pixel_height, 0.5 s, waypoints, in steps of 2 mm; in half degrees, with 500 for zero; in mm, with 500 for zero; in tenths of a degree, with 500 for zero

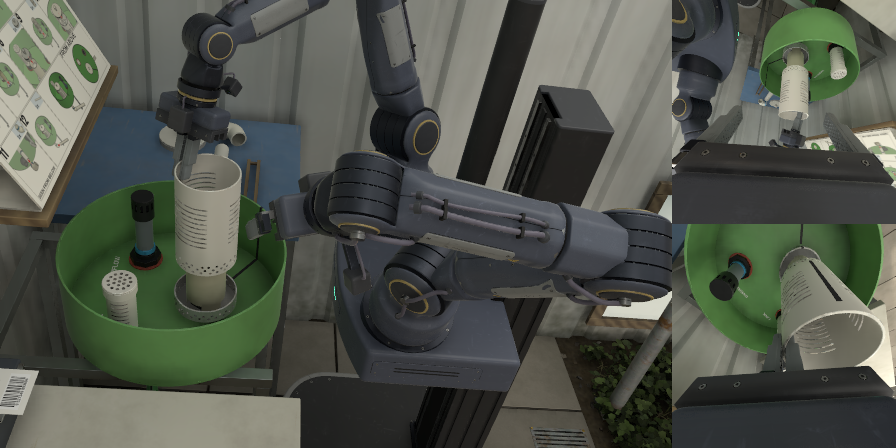R -170 686 947, -15 95 -27, 88 0 -48, 4. L 24 568 694, -26 73 63, -92 0 -39, 110. Base. Camera 1749, 8 63 77, 99 -13 0

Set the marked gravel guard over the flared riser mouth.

R181204494501500500496 L296222591 B499500500
